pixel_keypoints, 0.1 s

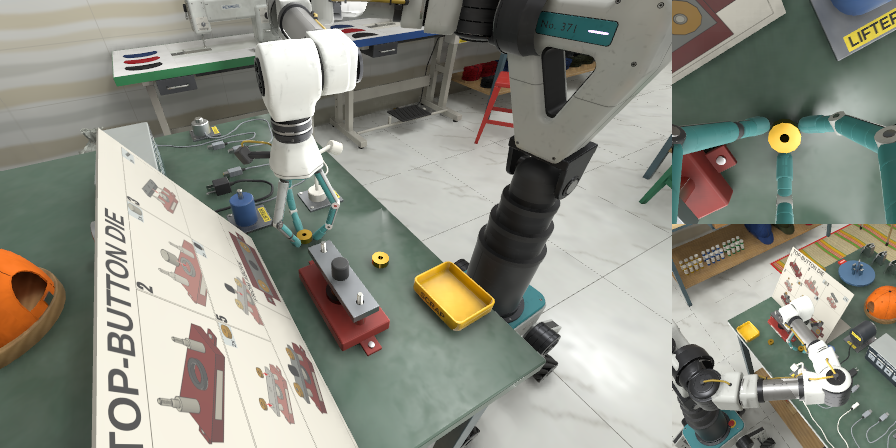R -60 20 637, 2 76 65, 52 -57 64, 31, tips 0 -22 199, 19 11 199, -18 11 199. Base. Camera 444, -2 -76 -65

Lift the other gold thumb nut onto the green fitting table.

R462435500459528496476501504t500497500i503502500m496502500 B500500500
